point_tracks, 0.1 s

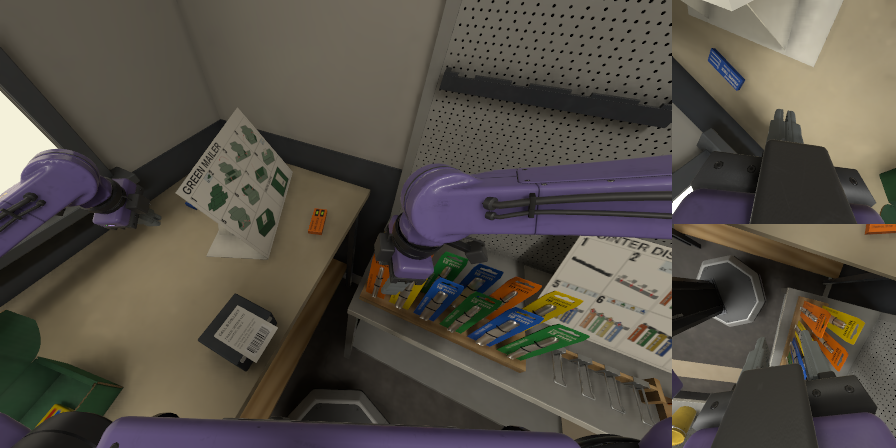R 99 94 446, -10 57 81, 3 -82 58, 47. L -449 -10 585, -5 31 95, 7 95 -31, 4. Base. Head 2 50. Camera 1424, 0 -65 -76
0: (411.3, 240.3, 0.348)
1: (389.7, 291.0, 0.427)
2: (386.4, 257.1, 0.465)
10: (109.6, 199.0, 0.471)
11: (150.3, 223.6, 0.581)
12: (151.9, 214.3, 0.588)
base: (0.000, 0.000, 0.000)
head: (0.030, 0.868)

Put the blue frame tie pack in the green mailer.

0: (411.3, 240.2, 0.348)
1: (389.8, 290.9, 0.427)
2: (386.4, 257.1, 0.465)
10: (116.8, 181.7, 0.512)
11: (153.0, 201.6, 0.627)
12: (153.2, 194.3, 0.631)
head: (0.029, 0.867)
